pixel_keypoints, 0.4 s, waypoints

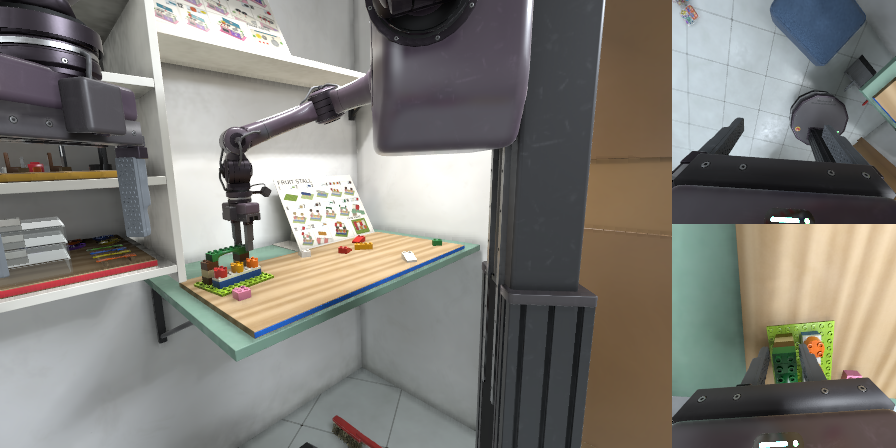R -259 60 917, 4 98 17, 78 8 -61, 41. L -203 11 258, 4 98 18, 19 -18 97, 110. Base. Camera 308, -4 -98 -17

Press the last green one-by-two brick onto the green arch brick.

R404461497402522495413526500 L214278499 B500500500
